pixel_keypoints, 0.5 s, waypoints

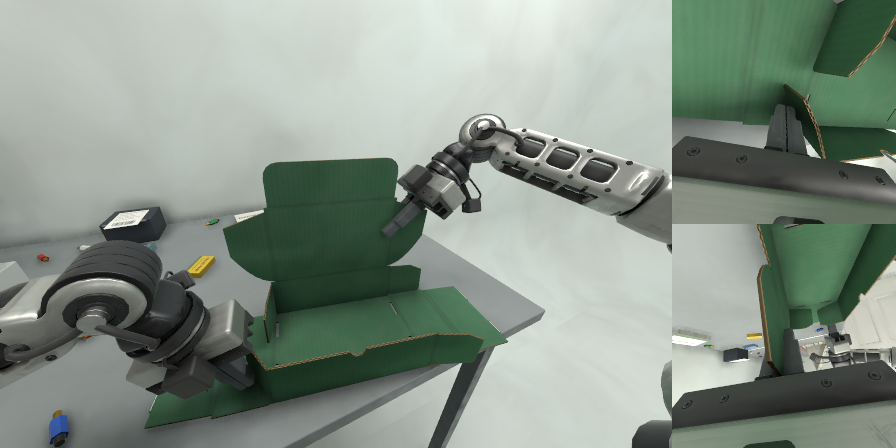R 96 8 412, -68 71 20, 23 47 -85, 3. L -129 212 310, 30 76 57, 91 -40 6, 0. Base. Head -25 27. Camera 357, 0 -89 -45

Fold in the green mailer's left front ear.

R599437510548507500552514512 L444622615472701565454710556 B500500500
